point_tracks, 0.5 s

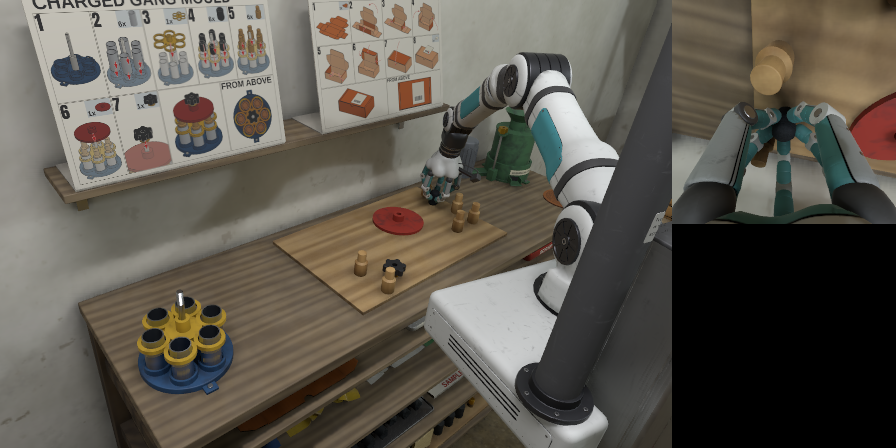R 297 -91 1498, -12 73 68, -99 -15 -2, 25, tips 0 -19 147, 19 -6 146, 12 16 147, -13 17 146, -19 -6 147. Base. Camera 723, 7 -85 -52
0: (445.2, 160.1, 1.417)
1: (441.7, 193.8, 1.499)
2: (427.0, 191.5, 1.498)
3: (0.000, -0.019, 0.147)
4: (0.019, -0.006, 0.146)
5: (0.012, 0.016, 0.147)
6: (-0.013, 0.017, 0.146)
7: (-0.019, -0.006, 0.147)
base: (0.000, 0.000, 0.000)

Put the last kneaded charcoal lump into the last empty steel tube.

0: (436.7, 158.1, 1.363)
1: (431.0, 192.8, 1.445)
2: (420.8, 191.2, 1.444)
3: (0.000, -0.013, 0.143)
4: (0.010, -0.004, 0.142)
5: (0.005, 0.008, 0.142)
6: (-0.008, 0.010, 0.142)
7: (-0.009, -0.003, 0.142)
